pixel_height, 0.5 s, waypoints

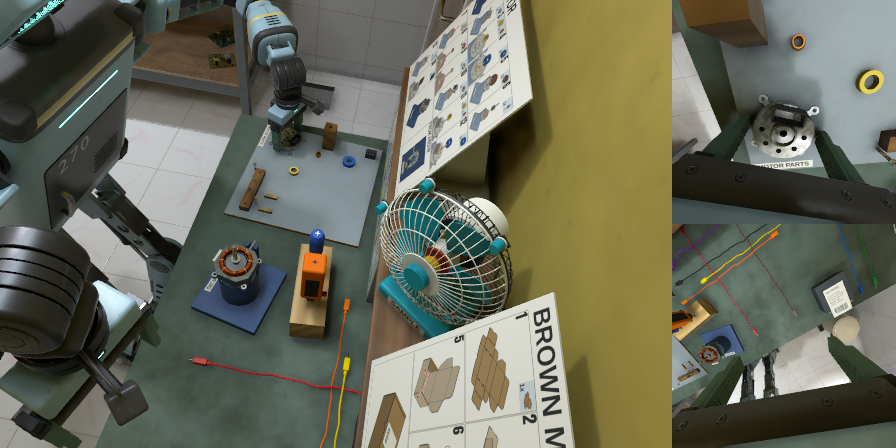R -191 519 154, 0 100 -1, -45 0 -89, 110. L -51 913 953, 0 100 0, -54 0 -84, 86. Base. Camera 943, 7 81 59, 100 -9 0

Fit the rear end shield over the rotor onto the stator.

R110383424 L286137026500500500485
